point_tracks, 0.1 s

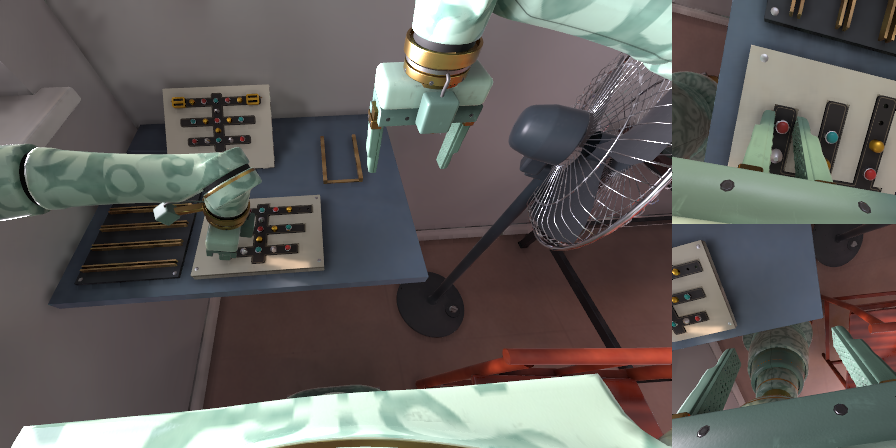R 100 -89 375, 0 56 83, 100 -6 4, 90. L -219 49 538, -32 54 78, -8 -83 55, 19. Base. Camera 505, 0 -55 -83
0: (433.4, 70.1, 0.276)
1: (368.2, 161.0, 0.373)
2: (446.2, 156.7, 0.378)
10: (225.7, 213.4, 0.445)
11: (226.5, 239.1, 0.549)
12: (223.6, 256.5, 0.527)
base: (0.000, 0.000, 0.000)

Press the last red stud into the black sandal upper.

0: (433.4, 70.3, 0.276)
1: (368.1, 161.2, 0.373)
2: (446.2, 156.8, 0.377)
10: (218.2, 203.2, 0.437)
11: (220.4, 231.1, 0.541)
12: (217.3, 248.5, 0.520)
